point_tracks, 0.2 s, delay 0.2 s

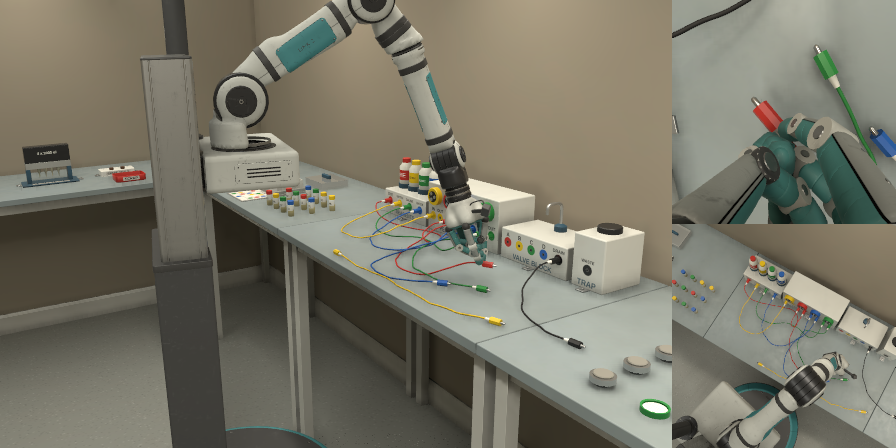R 342 83 1584, 31 95 8, -79 21 58, 19, tips 0 30 93, 8 -4 147, -4 -8 131, 6 -12 112, -10 -2 148. Base. Camera 578, -3 -96 -27
0: (462.6, 210.1, 1.574)
1: (484.5, 256.0, 1.573)
2: (469.7, 258.8, 1.595)
3: (0.000, 0.030, 0.093)
4: (0.008, -0.004, 0.147)
5: (-0.004, -0.008, 0.131)
6: (0.006, -0.012, 0.112)
7: (-0.010, -0.002, 0.148)
base: (0.000, 0.000, 0.000)

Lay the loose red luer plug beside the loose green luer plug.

0: (461.9, 206.2, 1.595)
1: (485.9, 247.9, 1.617)
2: (469.0, 252.3, 1.632)
3: (0.000, 0.028, 0.098)
4: (0.003, -0.003, 0.144)
5: (-0.008, -0.011, 0.127)
6: (0.009, -0.014, 0.107)
7: (-0.005, -0.002, 0.146)
